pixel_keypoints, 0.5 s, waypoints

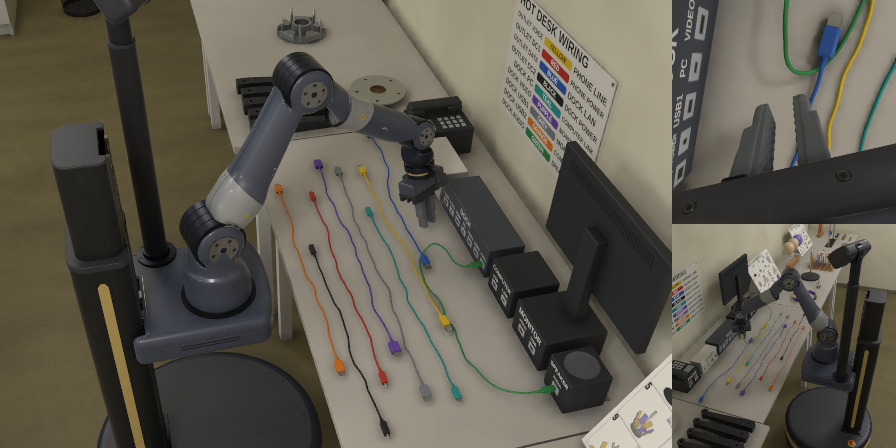R 213 -10 1875, 18 85 49, -69 46 -55, 18. Base. Camera 1280, 2 -76 -65

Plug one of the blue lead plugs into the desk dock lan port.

R584450491594519483577525488 B500500500
